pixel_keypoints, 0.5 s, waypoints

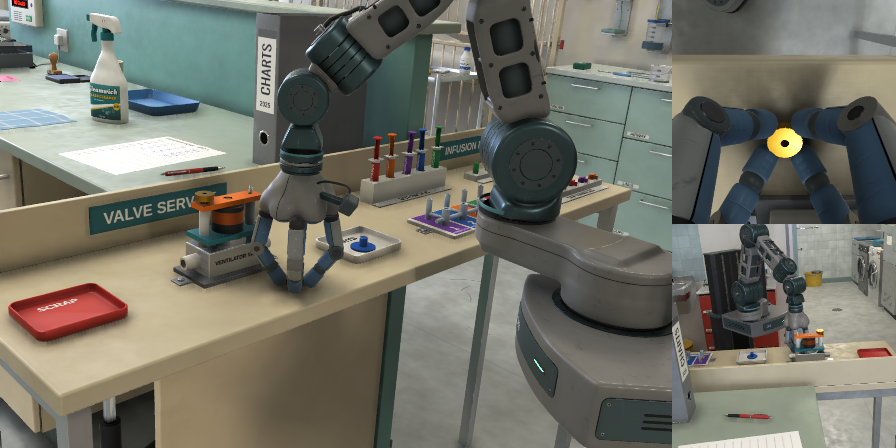R -59 75 1063, -6 94 33, -100 -6 -2, 23, tips 0 -20 156, 21 0 157, 0 22 157, -21 0 157. Base. Camera 439, 6 -94 -33

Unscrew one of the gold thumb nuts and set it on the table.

R463458500481577500437574500t500489500i510500500m500510500r486500500 B500500500
